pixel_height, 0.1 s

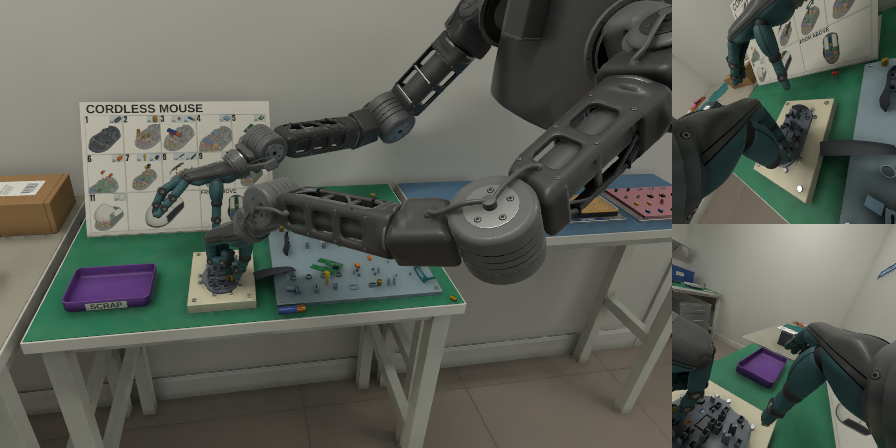R -271 487 833, -29 85 -44, -85 -44 -29, 96, tips 15 -12 123, 21 106 124, 4 106 125, -13 107 122. L -171 547 747, -5 100 1, 83 5 -55, 0, tips 15 -37 124, 16 -57 126, 7 -43 69, -10 -41 61. Base. Camera 587, 2 50 87, 100 -5 0

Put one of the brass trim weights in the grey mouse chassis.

R187219100t500500500i500500500r500500500 L231272037500500500501t501494498i501506498m500500500r500500500 B500500500
